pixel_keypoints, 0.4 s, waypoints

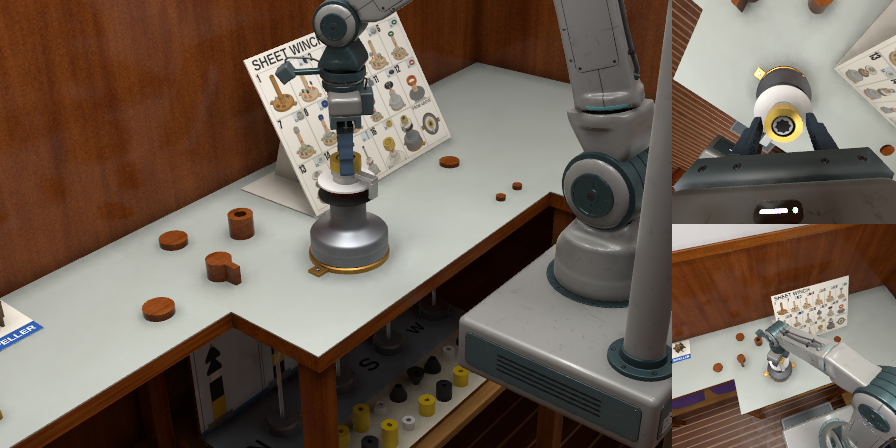R 15 -103 1481, 3 87 48, -5 -48 87, 59. Base. Camera 806, -4 -87 -49

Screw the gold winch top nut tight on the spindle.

R506293500528410508489392492 B500500500
